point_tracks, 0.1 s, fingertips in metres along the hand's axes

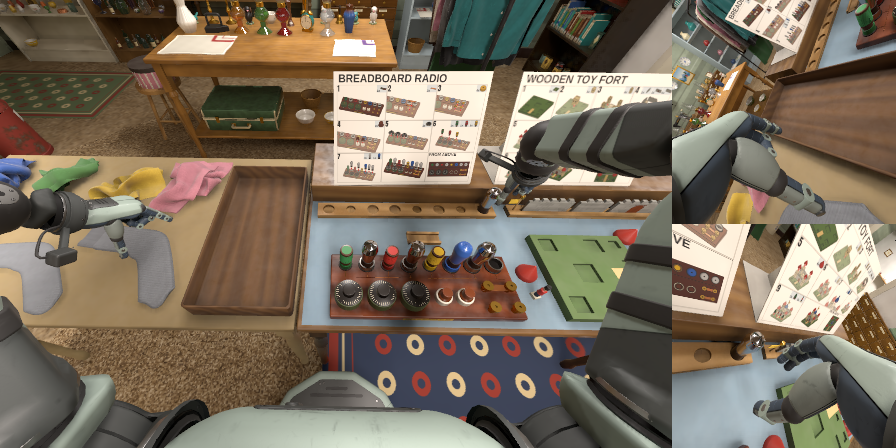R 429 -71 639, -2 60 80, 79 -48 38, 51, tips 13 7 104, 20 71 105, 5 72 105, -8 34 55. L -373 22 504, 0 59 81, -52 69 -51, 61, tips 12 11 103, 13 -89 104, 5 -36 62, -9 -34 55. Base. Camera 1397, 1 -59 -80
0: (537.7, 155.8, 0.543)
1: (498.2, 200.9, 0.625)
2: (513.5, 188.6, 0.652)
3 thumb: (0.013, 0.007, 0.104)
4 index: (0.020, 0.071, 0.105)
5 middle: (0.005, 0.072, 0.105)
6 ring: (-0.008, 0.034, 0.055)
10: (101.7, 192.4, 0.407)
11: (127.2, 249.3, 0.483)
12: (163.8, 220.1, 0.524)
13 thumb: (0.012, 0.011, 0.103)
14 index: (0.013, -0.089, 0.104)
15 middle: (0.005, -0.036, 0.062)
16 ring: (-0.009, -0.034, 0.055)
base: (0.000, 0.000, 0.000)

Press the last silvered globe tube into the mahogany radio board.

0: (536.5, 144.8, 0.572)
1: (496.7, 187.4, 0.659)
2: (516.6, 179.5, 0.678)
4 index: (0.020, 0.072, 0.105)
10: (101.9, 192.2, 0.407)
11: (127.2, 249.2, 0.484)
12: (164.0, 220.0, 0.525)
14 index: (0.013, -0.090, 0.104)
